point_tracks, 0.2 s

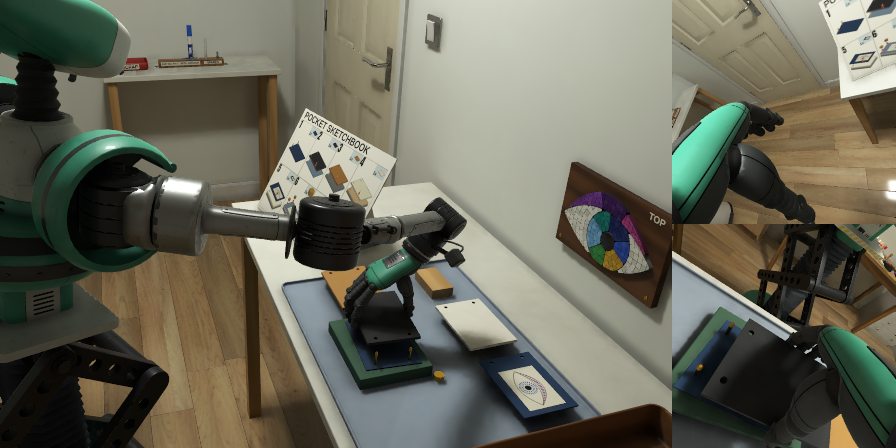R 89 178 1212, -5 90 43, -97 5 -24, 96, tips 4 -8 122, 23 105 122, 4 105 122, -15 105 119, -29 104 101. L -563 -355 1508, -3 89 45, -69 31 -66, 96, tips 15 12 123, 21 -106 124, 4 -106 125, -13 -107 122, -28 -104 102. Base. Camera 771, 3 -89 -45
0: (387.9, 261.6, 1.161)
1: (411.2, 314.7, 1.226)
2: (352.6, 320.2, 1.199)
3: (0.004, -0.008, 0.122)
4: (0.023, 0.105, 0.122)
5: (0.004, 0.105, 0.122)
6: (-0.015, 0.105, 0.119)
7: (-0.029, 0.104, 0.101)
10: (88.1, 19.1, 1.454)
11: (71.7, 75.9, 1.470)
12: (117.8, 68.2, 1.546)
13: (0.015, 0.012, 0.123)
14: (0.021, -0.106, 0.124)
15: (0.004, -0.106, 0.125)
16: (-0.013, -0.107, 0.122)
17: (-0.028, -0.104, 0.102)
base: (0.000, 0.000, 0.000)

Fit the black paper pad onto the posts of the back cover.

0: (387.7, 261.4, 1.161)
1: (407.8, 314.8, 1.224)
2: (355.9, 319.6, 1.200)
3: (0.004, 0.005, 0.124)
4: (0.022, 0.099, 0.124)
5: (0.004, 0.104, 0.122)
6: (-0.014, 0.100, 0.120)
10: (87.9, 19.0, 1.454)
11: (71.5, 75.8, 1.470)
12: (117.7, 68.2, 1.546)
